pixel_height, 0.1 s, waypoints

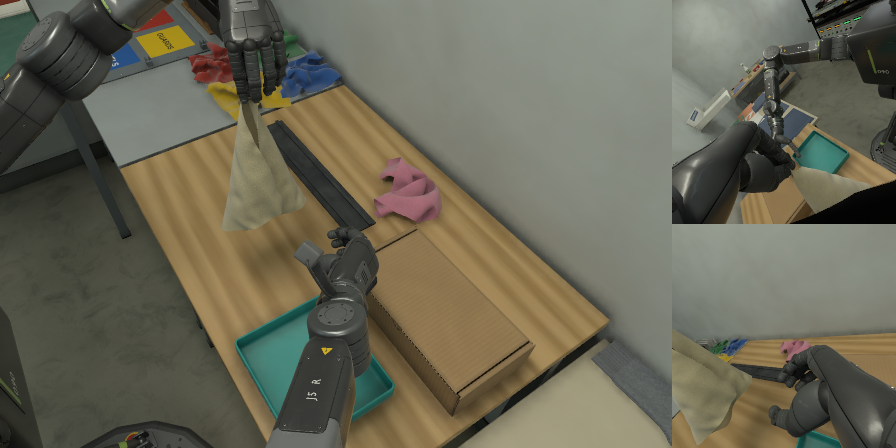R -20 619 489, -52 53 68, 78 -4 63, 34, tips 14 23 124, 21 71 125, 4 71 125, -13 72 122, -28 74 110. L -124 426 615, 3 99 -14, -23 14 96, 0, tips 13 -48 123, 22 -51 126, 5 -53 127, -13 -47 122, -27 -49 109. Base. Camera 841, 0 76 65, 100 0 0

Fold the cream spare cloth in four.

R322246221t500500500i500499500m500499500r500499500l500499500 L248090415500499499500t506474485i497521490m500512493r500500500l500500500 B500500500
